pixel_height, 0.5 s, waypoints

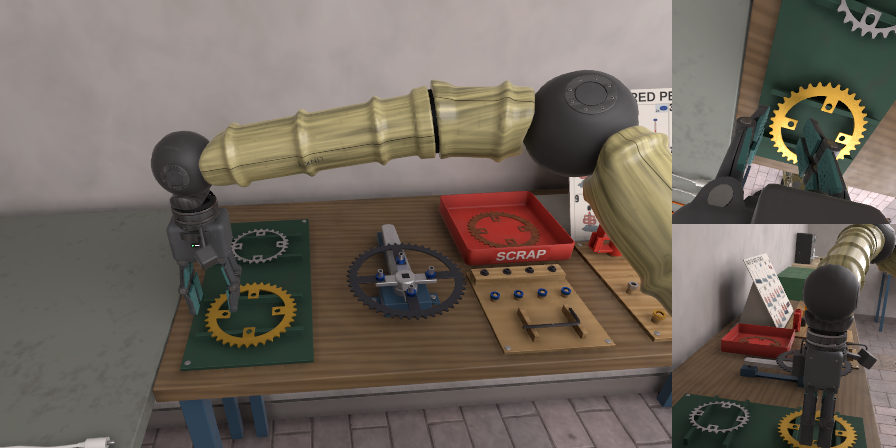R -205 496 559, 0 100 -1, 100 0 7, 49. Camera 558, -1 55 84, 100 2 0

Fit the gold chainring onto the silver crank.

R216306037501499500500
